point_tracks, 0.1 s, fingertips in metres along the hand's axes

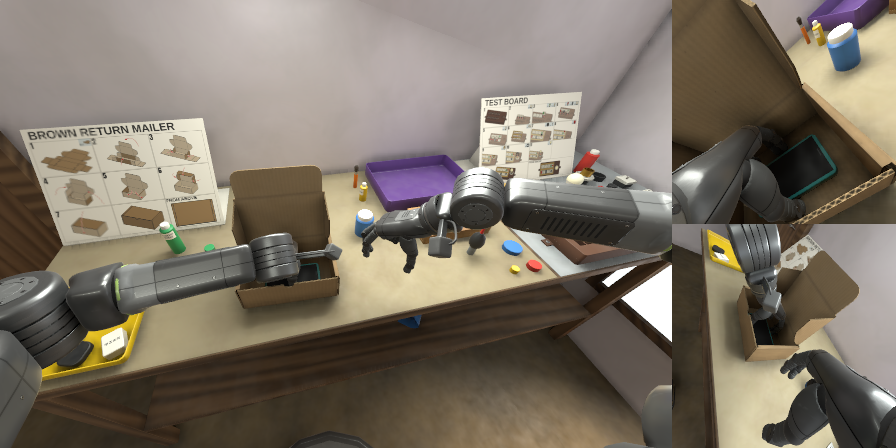R 109 73 543, -2 73 69, -85 -38 38, 74, tips 15 2 124, 24 91 126, 6 91 125, -10 40 66, -22 39 59. L -107 125 626, -2 73 69, 17 68 -72, 74, tips 16 -2 124, 23 -91 125, 7 -91 125, -10 -42 58, -22 -41 53. Base. Camera 541, 2 -73 -69
0: (396.7, 215.2, 0.460)
1: (407.5, 267.2, 0.525)
2: (366.6, 248.3, 0.560)
3 thumb: (0.015, 0.002, 0.124)
4 index: (0.024, 0.091, 0.126)
5 middle: (0.006, 0.091, 0.125)
6 ring: (-0.010, 0.040, 0.066)
7 little: (-0.022, 0.039, 0.059)
10: (285.7, 240.5, 0.544)
11: (292.5, 290.2, 0.593)
12: (290.5, 259.0, 0.660)
13 thumb: (0.016, -0.002, 0.124)
14 index: (0.023, -0.091, 0.125)
15 middle: (0.007, -0.091, 0.125)
16 ring: (-0.010, -0.042, 0.058)
17 little: (-0.022, -0.041, 0.053)
base: (0.000, 0.000, 0.000)

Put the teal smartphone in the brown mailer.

7 little: (-0.021, 0.039, 0.059)
10: (285.6, 240.5, 0.544)
11: (292.4, 290.7, 0.592)
12: (290.4, 258.6, 0.661)
14 index: (0.023, -0.092, 0.125)
15 middle: (0.007, -0.095, 0.126)
16 ring: (-0.010, -0.042, 0.062)
17 little: (-0.021, -0.040, 0.057)
